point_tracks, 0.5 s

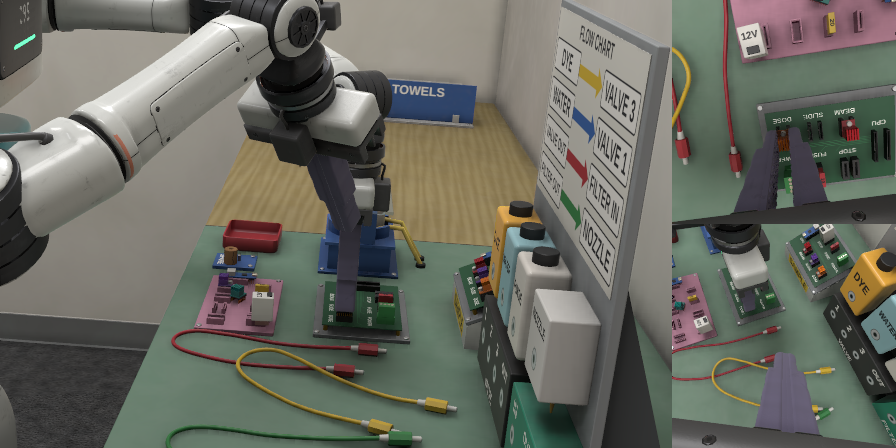R 10 -9 1047, 24 65 73, 85 21 -47, 0. L 12 94 1281, -7 95 31, 2 -31 95, 12. Base. Camera 1380, 7 -95 -31
0: (315.0, 132.3, 0.960)
1: (336.2, 212.6, 1.051)
2: (352.8, 216.6, 1.042)
10: (351.1, 207.0, 1.244)
11: (344.5, 292.6, 1.296)
12: (344.3, 302.1, 1.265)
base: (0.000, 0.000, 0.000)

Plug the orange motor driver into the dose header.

0: (315.3, 132.4, 0.960)
1: (336.4, 212.6, 1.052)
2: (353.1, 216.7, 1.042)
10: (350.7, 211.5, 1.246)
11: (344.1, 298.6, 1.293)
12: (344.0, 304.6, 1.273)
